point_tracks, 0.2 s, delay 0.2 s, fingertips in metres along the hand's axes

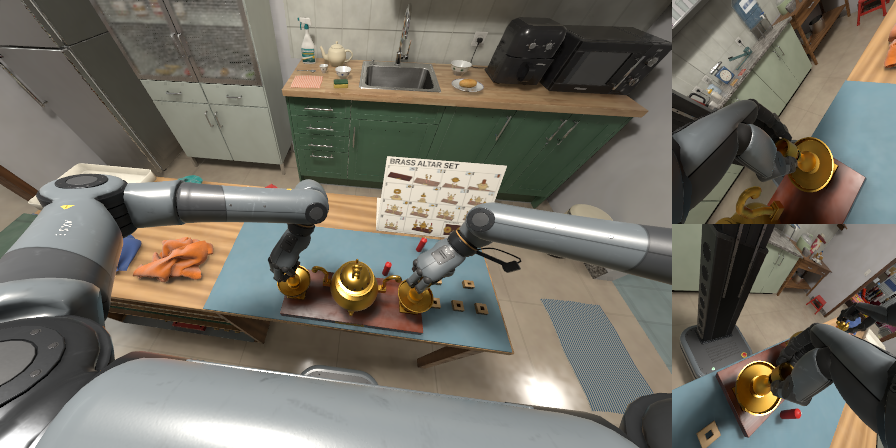R 234 157 587, 1 61 79, -93 30 -22, 23, tips 17 26 123, 25 65 124, 6 66 125, -14 43 56. L -130 119 616, 1 61 79, 56 -66 50, 23, tips 17 -25 123, 25 -65 125, 6 -65 125, -13 -42 57. Base. Camera 772, 0 -60 -80
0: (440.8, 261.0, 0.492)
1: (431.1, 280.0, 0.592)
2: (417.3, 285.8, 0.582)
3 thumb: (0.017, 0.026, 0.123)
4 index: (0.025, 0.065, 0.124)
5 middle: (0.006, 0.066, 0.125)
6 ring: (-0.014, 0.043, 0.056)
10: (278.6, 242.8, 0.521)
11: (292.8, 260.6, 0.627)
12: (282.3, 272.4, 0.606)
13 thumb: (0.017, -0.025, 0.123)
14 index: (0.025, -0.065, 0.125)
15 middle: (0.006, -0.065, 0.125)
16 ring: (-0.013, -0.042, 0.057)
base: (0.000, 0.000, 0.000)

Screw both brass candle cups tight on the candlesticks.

0: (441.5, 261.1, 0.492)
1: (430.1, 284.2, 0.585)
2: (419.1, 281.5, 0.590)
3 thumb: (0.018, 0.035, 0.121)
4 index: (0.025, 0.061, 0.123)
5 middle: (0.006, 0.059, 0.123)
6 ring: (-0.013, 0.042, 0.057)
10: (278.3, 242.0, 0.522)
11: (292.3, 264.2, 0.620)
12: (282.1, 267.4, 0.614)
13 thumb: (0.017, -0.036, 0.121)
14 index: (0.024, -0.058, 0.123)
15 middle: (0.006, -0.059, 0.123)
16 ring: (-0.013, -0.043, 0.056)
